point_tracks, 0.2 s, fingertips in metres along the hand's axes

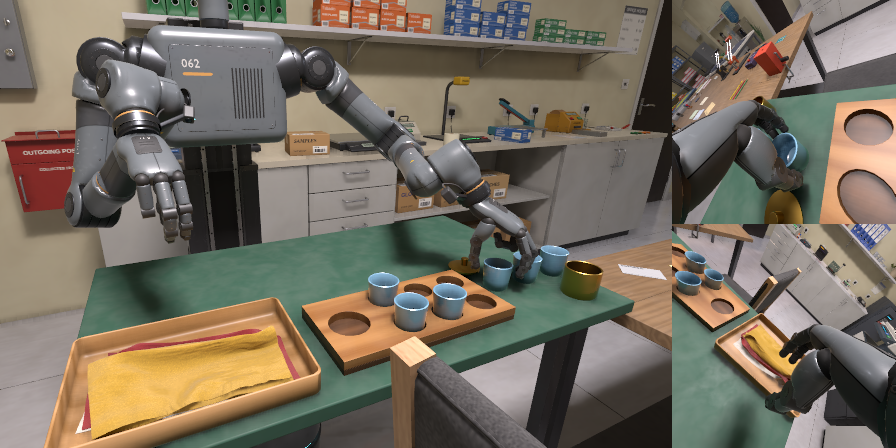R -251 -1 600, -1 94 34, 56 28 -78, 61, tips 17 8 124, 27 85 125, 6 86 125, -13 40 67. L 317 82 771, 0 94 34, -93 -12 34, 64, tips 17 -6 123, 27 -87 125, 6 -88 125, -13 -40 67. Base. Camera 381, 1 -94 -34
0: (158.8, 142.9, 0.559)
1: (164.2, 215.4, 0.631)
2: (176.8, 230.4, 0.568)
3 thumb: (0.017, 0.008, 0.124)
4 index: (0.027, 0.085, 0.125)
5 middle: (0.006, 0.086, 0.125)
6 ring: (-0.013, 0.040, 0.067)
10: (505.8, 206.2, 0.730)
11: (474.2, 261.4, 0.786)
12: (520.4, 268.0, 0.757)
13 thumb: (0.017, -0.006, 0.123)
14 index: (0.027, -0.087, 0.125)
15 middle: (0.006, -0.088, 0.125)
16 ring: (-0.013, -0.040, 0.067)
base: (0.000, 0.000, 0.000)

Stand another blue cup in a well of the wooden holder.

0: (158.7, 142.9, 0.559)
1: (164.2, 215.4, 0.631)
2: (176.8, 230.4, 0.568)
4 index: (0.027, 0.086, 0.125)
10: (505.7, 207.0, 0.731)
11: (474.2, 262.1, 0.786)
12: (520.2, 268.8, 0.758)
13 thumb: (0.017, -0.008, 0.123)
15 middle: (0.006, -0.087, 0.125)
16 ring: (-0.013, -0.040, 0.066)
